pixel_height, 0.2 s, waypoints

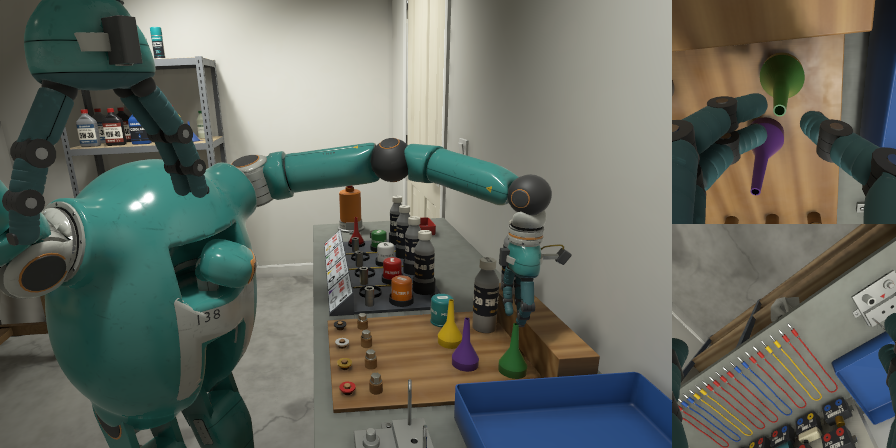R -180 80 359, 0 100 0, 50 0 86, 126, tips 0 -75 146, 12 74 147, -12 74 147. L 333 431 779, 0 100 1, -10 1 -99, 22, tips 0 20 146, 12 -19 146, -12 -19 147. Base. Camera 572, -1 29 96, 100 4 0

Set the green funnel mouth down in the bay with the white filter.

R120197493 L517318129500500500501t500501500i500500500m500500500 B500500500
